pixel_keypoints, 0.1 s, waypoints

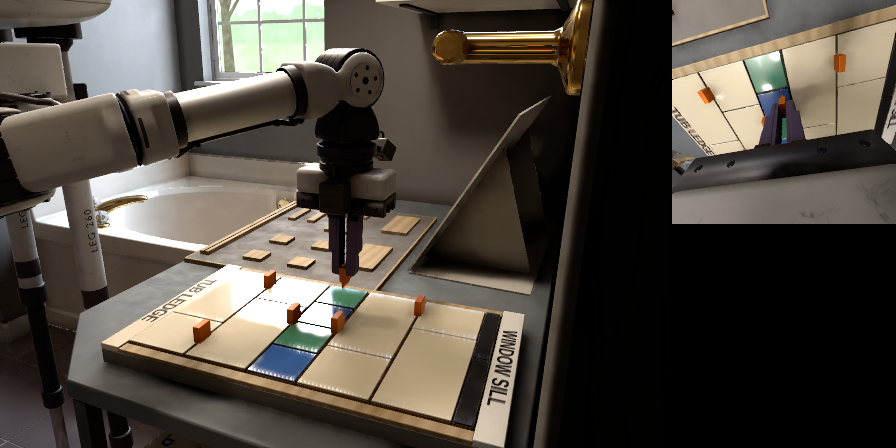R 12 50 657, 0 95 31, 92 12 -37, 8. Base. Camera 339, 0 -95 -30

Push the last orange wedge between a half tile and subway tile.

R520434415511583416528587420 B500500500
